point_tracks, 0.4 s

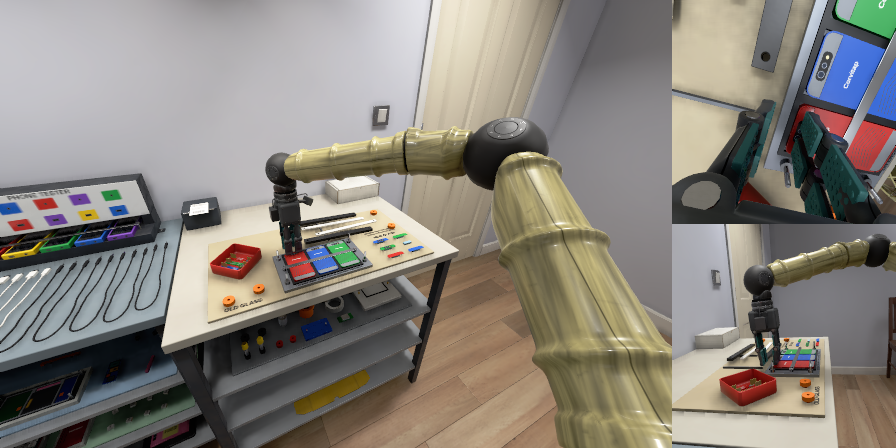R -134 64 750, 3 90 44, 40 39 -83, 29. Camera 474, 0 -87 -50
0: (286.3, 207.5, 0.698)
1: (288.8, 240.4, 0.771)
2: (293.0, 247.9, 0.730)

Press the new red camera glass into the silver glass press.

0: (286.7, 208.7, 0.693)
1: (288.5, 240.0, 0.772)
2: (292.8, 248.4, 0.732)
